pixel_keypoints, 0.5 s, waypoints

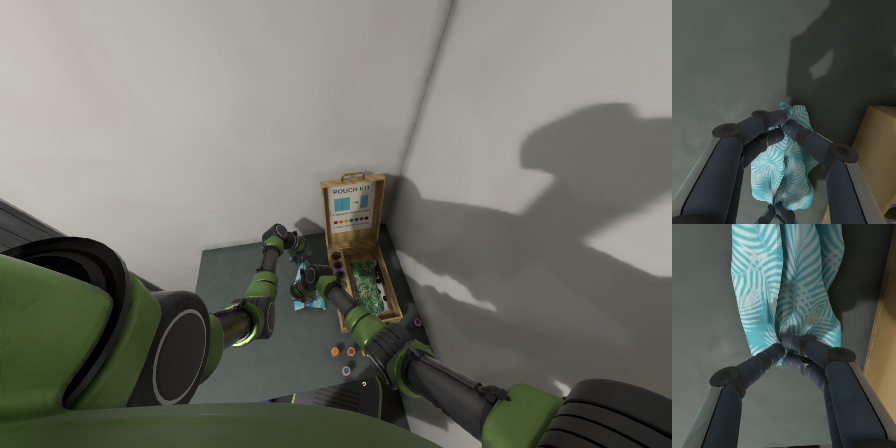R -127 314 959, 0 58 82, 99 -13 10, 0, tips 0 -8 145, 12 6 145, -12 6 145. L -159 165 1056, 0 58 82, 99 -13 10, 0, tips 0 8 144, 12 -5 144, -12 -6 145. Base. Camera 1016, 0 -58 -82

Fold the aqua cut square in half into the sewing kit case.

R464593480t500502499i500498499m500498499 L461531483467550485462551485t500498499i500501499m500502499 B500500500
